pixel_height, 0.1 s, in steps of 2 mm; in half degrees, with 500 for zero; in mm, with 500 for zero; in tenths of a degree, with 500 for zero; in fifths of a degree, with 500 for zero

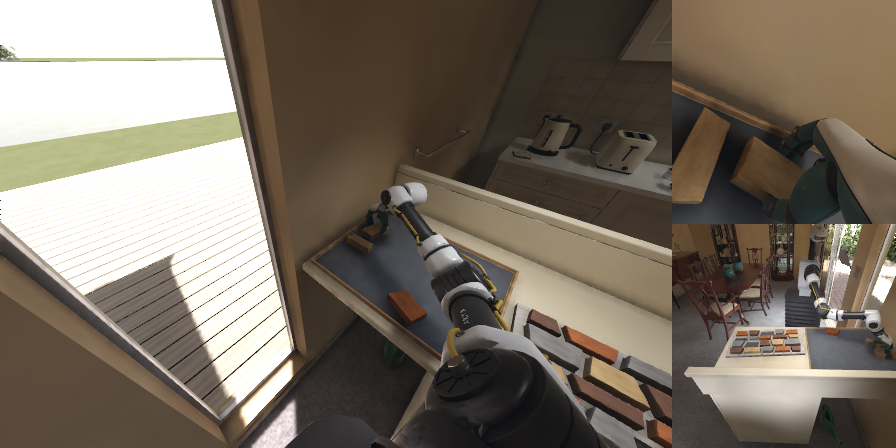R 166 540 674, 0 100 -1, -54 0 84, 44, tips 15 18 124, 24 77 125, 6 77 125, -10 40 61, -21 40 56. Base. Head -38 36. Camera 1463, 1 61 79, 100 -2 0

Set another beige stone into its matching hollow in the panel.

R375223476501503499485t504541485i498476494m499478493r500500498l500500499 B500500500 E501500
